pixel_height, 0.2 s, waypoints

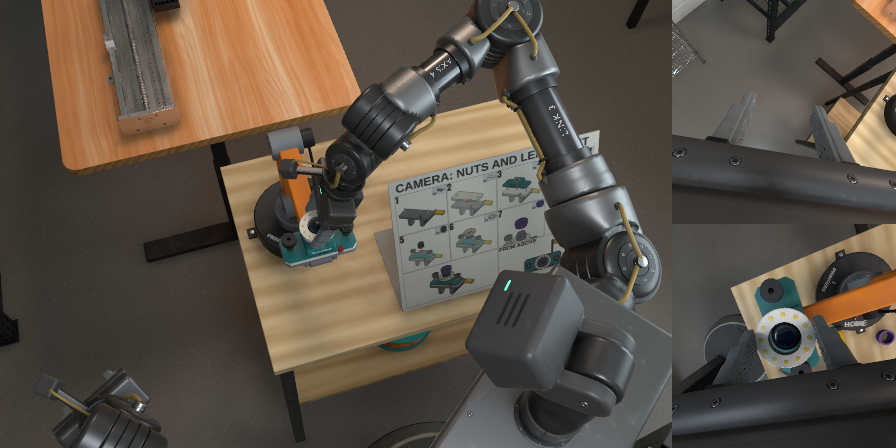R -33 1023 566, -32 95 -5, -16 0 99, 60. L -339 951 252, -46 77 44, 69 0 73, 60. Base. Camera 1308, 0 87 48, 100 0 0

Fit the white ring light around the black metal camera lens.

R315226275500500500490 L090395357 B500500500
